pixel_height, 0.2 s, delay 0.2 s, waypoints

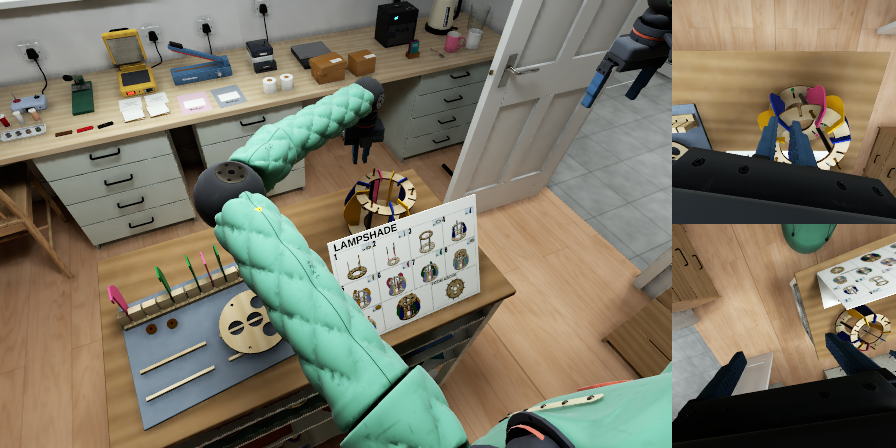R 601 434 745, 0 100 0, -95 0 -31, 110. L 94 738 885, 0 100 2, 98 0 20, 18. Base. Camera 970, 2 76 65, 100 -3 0

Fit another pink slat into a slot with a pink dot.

R610096536 L325173231500495500503 B500500500
